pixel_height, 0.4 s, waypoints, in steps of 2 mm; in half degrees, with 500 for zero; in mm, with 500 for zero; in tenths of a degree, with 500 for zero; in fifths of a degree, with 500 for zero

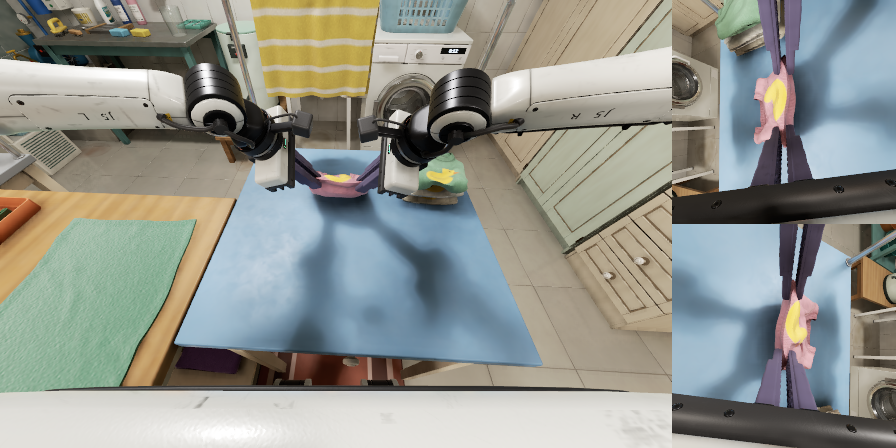R 59 339 376, -31 84 44, 11 -43 90, 8. L -48 339 388, 37 83 41, 4 42 -91, 8. Base. Head 0 52. Camera 1228, 0 79 61, 100 0 0

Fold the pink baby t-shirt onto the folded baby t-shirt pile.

R363168460512502500499 L313164460512497498500 B500500500
